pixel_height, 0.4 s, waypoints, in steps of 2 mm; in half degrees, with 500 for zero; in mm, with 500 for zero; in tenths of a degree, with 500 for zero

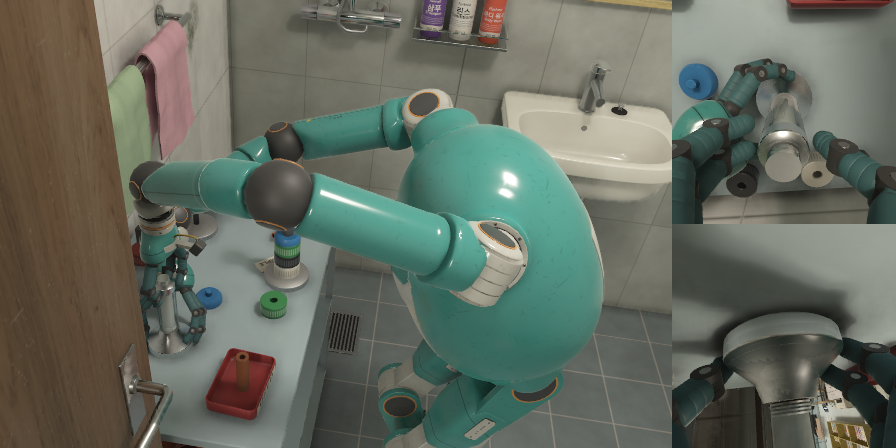R -261 985 914, 5 70 -71, 100 -8 -2, 73, tips 0 -48 145, 12 48 146, -12 36 146. L -259 862 916, 0 100 1, -28 1 -96, 46, tips 0 32 145, 12 -31 146, -12 -31 147. Base. Camera 1766, 4 60 80, 100 -6 0

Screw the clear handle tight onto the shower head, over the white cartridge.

R169336389501500501485t500537492i500470496m500470492 L164287452500401499491t500496500i500504500m500505500 B500500500
